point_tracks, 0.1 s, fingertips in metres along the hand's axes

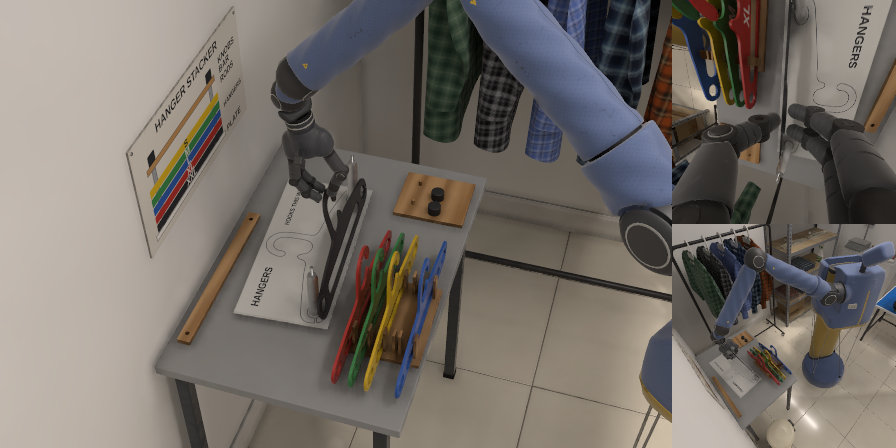R -26 -76 2227, 26 72 65, -94 2 35, 8, tips 0 -16 176, 15 14 178, -15 15 178. Base. Camera 2504, -3 -71 -71
0: (308.2, 146.1, 2.149)
1: (329.2, 188.0, 2.223)
2: (317.2, 188.4, 2.232)
3 thumb: (0.000, -0.016, 0.176)
4 index: (0.015, 0.014, 0.178)
5 middle: (-0.015, 0.015, 0.178)
base: (0.000, 0.000, 0.000)

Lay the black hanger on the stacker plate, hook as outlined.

0: (309.1, 148.2, 2.153)
1: (329.9, 190.0, 2.227)
2: (318.2, 190.4, 2.236)
4 index: (0.015, 0.014, 0.177)
5 middle: (-0.015, 0.014, 0.177)
